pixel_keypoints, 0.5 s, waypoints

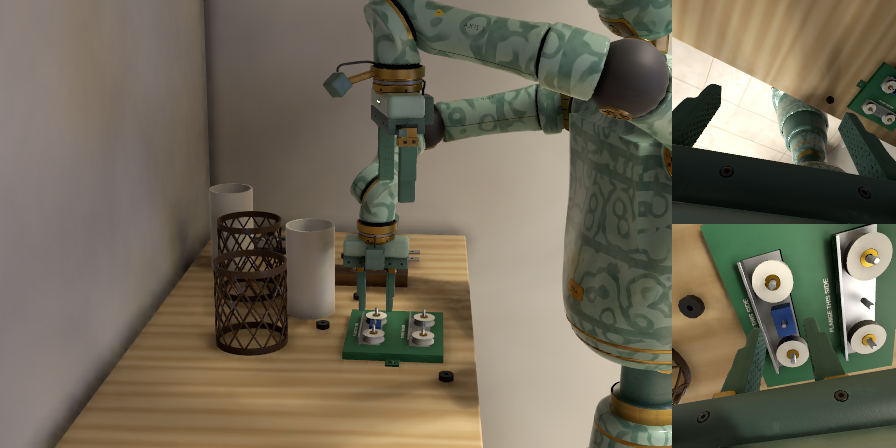R 70 140 1778, 0 96 28, 99 3 -11, 36. L 78 -56 1322, 0 96 28, -16 -27 95, 110. Base. Camera 1593, 0 -96 -28

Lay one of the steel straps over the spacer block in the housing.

R530436544516527548543533539 L560300500 B500500500
